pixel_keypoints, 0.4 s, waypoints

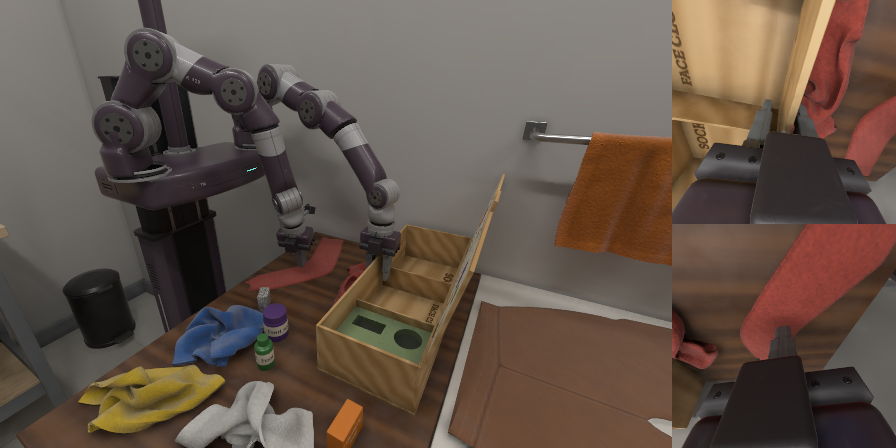R -104 111 952, 9 77 63, -95 -11 28, 0. L 114 131 858, 0 91 41, -88 -19 43, 34. Base. Camera 532, -1 -91 -41

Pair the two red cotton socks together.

R457507495468554493460553495 L543509498532565498550573498 B500500500
